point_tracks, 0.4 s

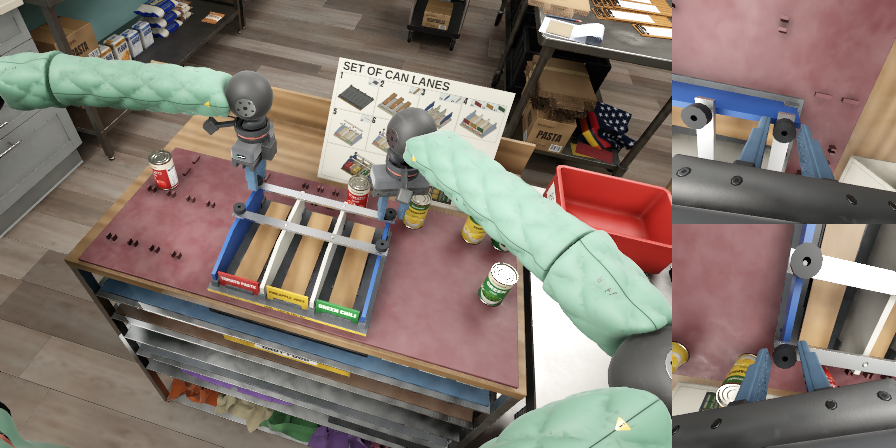R 118 -23 890, -7 66 75, -99 6 -15, 33. L -176 -100 928, -7 66 75, 30 -70 65, 33. Camera 756, 7 -66 -75
0: (400.9, 169.7, 0.800)
1: (402.2, 211.3, 0.894)
2: (378.2, 212.7, 0.886)
10: (251.9, 133.9, 0.839)
11: (261.1, 170.7, 0.946)
12: (251.1, 185.7, 0.911)

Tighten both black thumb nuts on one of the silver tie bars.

0: (400.4, 169.3, 0.800)
1: (395.2, 204.4, 0.906)
2: (384.2, 219.3, 0.874)
10: (251.7, 133.8, 0.838)
11: (250.7, 170.9, 0.942)
12: (261.3, 185.1, 0.914)
